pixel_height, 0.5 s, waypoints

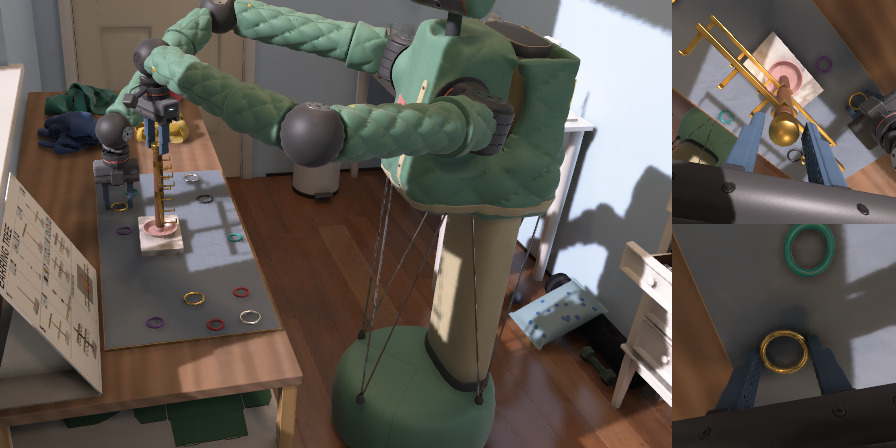R -499 953 1741, 0 100 0, 96 0 29, 47. L -360 715 1602, 0 100 0, -76 0 65, 38. Base. Camera 973, 4 49 87, 100 -8 0

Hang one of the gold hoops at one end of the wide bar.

R124182073498500506490 L156145258501433500500 B500500500
